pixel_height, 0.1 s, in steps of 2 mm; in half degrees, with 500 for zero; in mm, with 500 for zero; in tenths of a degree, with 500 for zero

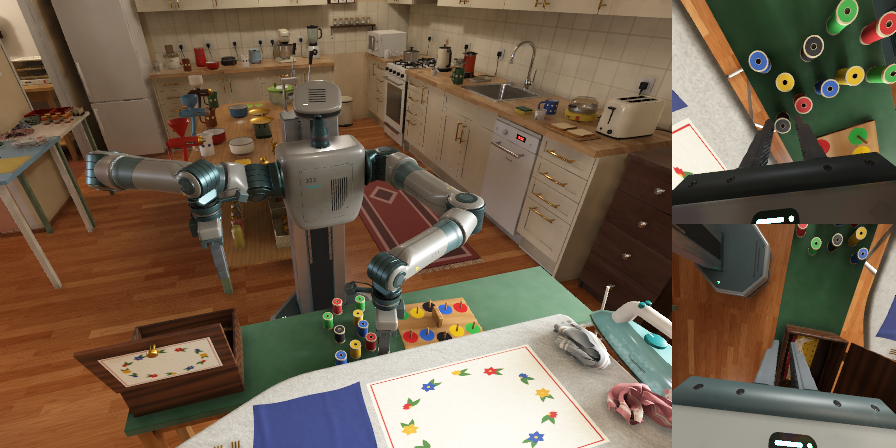R -307 596 726, 1 100 0, 29 0 -96, 20. L 100 787 628, 1 100 0, 6 0 100, 40. Base. Camera 1633, -2 54 84, 100 3 0

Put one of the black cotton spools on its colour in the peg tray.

R222270518500500500500 L382349421500500500502 B500500500
